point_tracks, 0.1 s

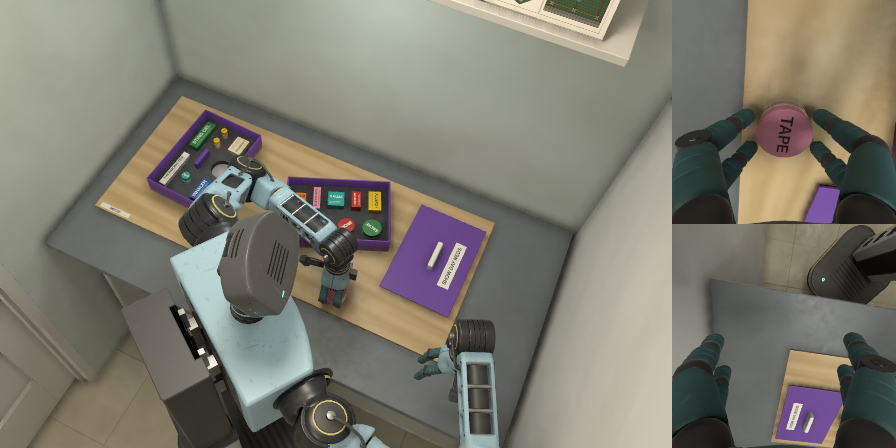R 242 319 1399, -4 51 86, -96 -25 11, 112, tips 19 -66 131, 19 66 131, -19 66 131, -19 -66 131. L -2 164 1667, -4 51 86, 28 -82 50, 55, tips 19 36 131, 19 -36 131, -19 -36 131, -19 36 131. Base. Camera 1555, 3 -51 -86
0: (461.5, 355.4, 1.296)
1: (481.1, 383.7, 1.392)
2: (419.5, 366.4, 1.406)
3: (0.019, -0.066, 0.131)
4: (0.019, 0.066, 0.131)
5: (-0.019, 0.066, 0.131)
6: (-0.019, -0.066, 0.131)
10: (336.1, 266.5, 1.564)
11: (338.4, 275.4, 1.686)
12: (330.0, 301.6, 1.648)
13: (0.019, 0.036, 0.131)
14: (0.019, -0.036, 0.131)
15: (-0.019, -0.036, 0.131)
16: (-0.019, 0.036, 0.131)
base: (0.000, 0.000, 0.000)

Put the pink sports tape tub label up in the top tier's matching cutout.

0: (461.5, 355.4, 1.296)
1: (481.1, 383.7, 1.392)
2: (419.6, 366.5, 1.406)
10: (336.1, 266.5, 1.564)
11: (337.9, 277.0, 1.683)
12: (330.5, 299.9, 1.651)
13: (0.019, 0.031, 0.131)
14: (0.019, -0.030, 0.131)
15: (-0.019, -0.029, 0.130)
16: (-0.019, 0.029, 0.130)
